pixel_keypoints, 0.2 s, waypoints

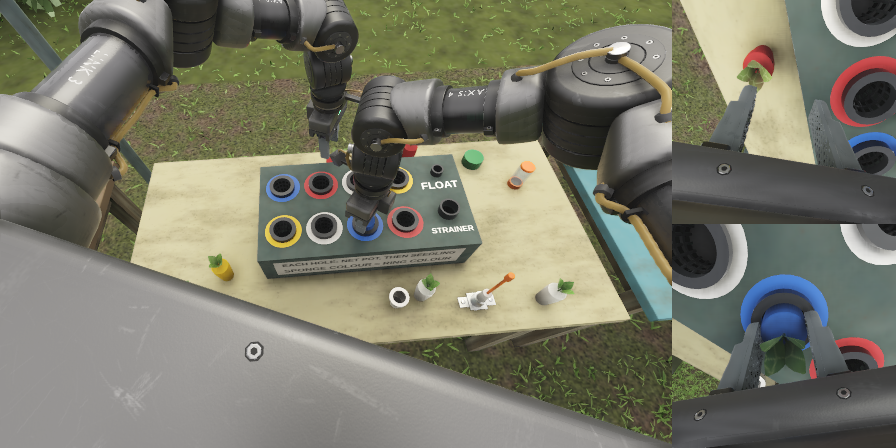R 65 -10 689, 0 49 87, 51 -75 42, 37. L -16 -189 768, 0 48 87, -35 82 -45, 48. Base. Camera 727, 0 -49 -87

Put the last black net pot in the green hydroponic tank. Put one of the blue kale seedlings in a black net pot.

R535442501522510497537474505 L491320501 B500500500
